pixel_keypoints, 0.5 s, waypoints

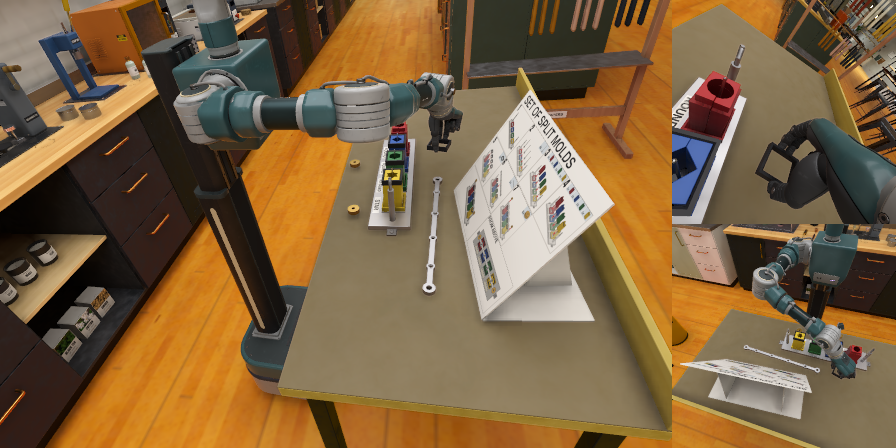R 296 -234 1108, 14 77 62, 46 -60 65, 43, tips 15 17 124, 24 75 125, 7 76 125, -10 42 56, -22 41 51. Base. Camera 1481, -14 -77 -62

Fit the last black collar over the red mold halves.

R586284497589351498582342495t501517497i499491498m500492498r500499501l501499501
